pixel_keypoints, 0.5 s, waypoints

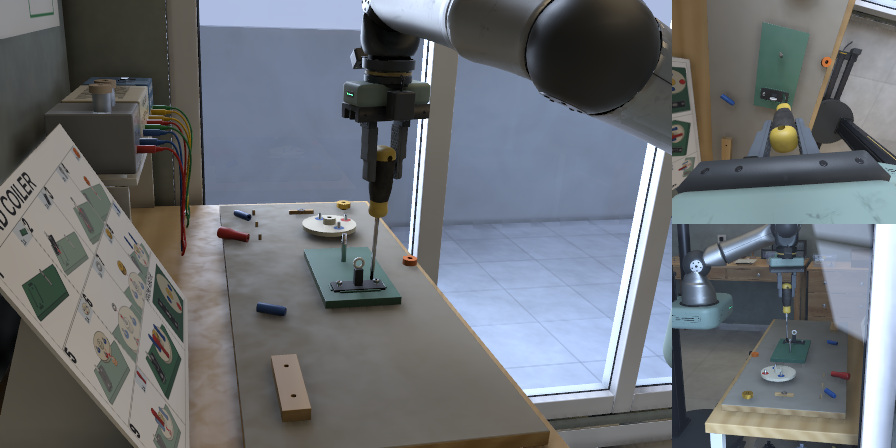R 64 -74 906, -4 95 32, 88 -12 45, 32. Base. Camera 429, 3 -95 -32

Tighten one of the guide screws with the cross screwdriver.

R550281498534416496556409500
